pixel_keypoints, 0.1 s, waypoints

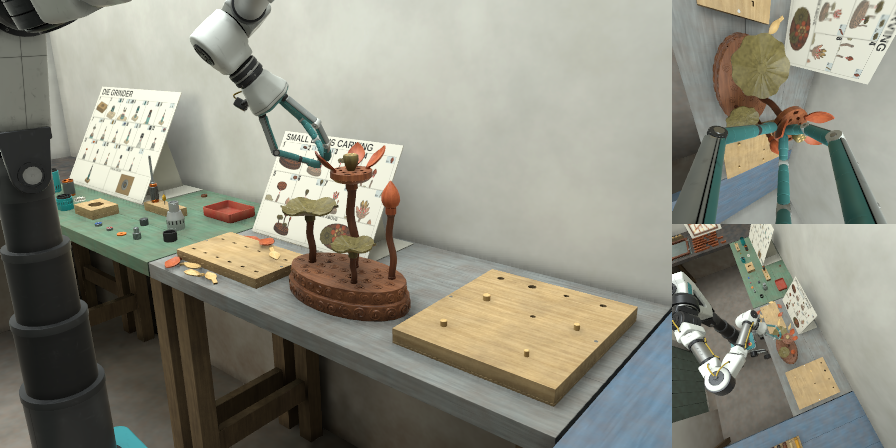R -25 -133 1193, 63 65 43, 69 -72 6, 9, tips 0 -19 199, 6 3 200, -6 3 200. Base. Camera 543, -4 -95 -31

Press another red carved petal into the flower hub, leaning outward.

R442319495473401494492373495t500492500i512508500m488508500 B500500500
